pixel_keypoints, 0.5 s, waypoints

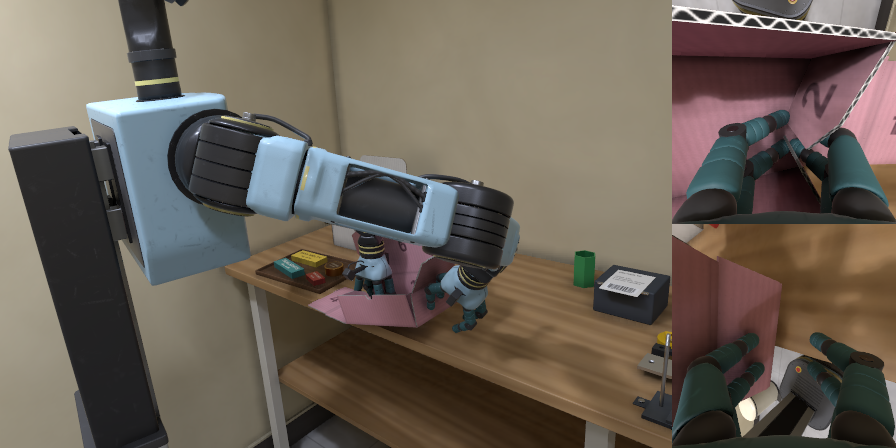R 230 175 1084, -15 58 80, 71 63 -32, 52, tips 18 -33 131, 19 35 131, -19 35 131, -19 -31 131. L 96 198 1271, 9 95 30, -68 -16 72, 0, tips 18 11 130, 19 -1 128, -19 0 128, -19 14 130. Base. Camera 1410, -10 -95 -31

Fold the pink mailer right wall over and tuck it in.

R636589498598611500631653496t500488500i500500500m500500500r500488501 L536555500537623501543626501t501477489i500524484m500522485r500470483 B500500500
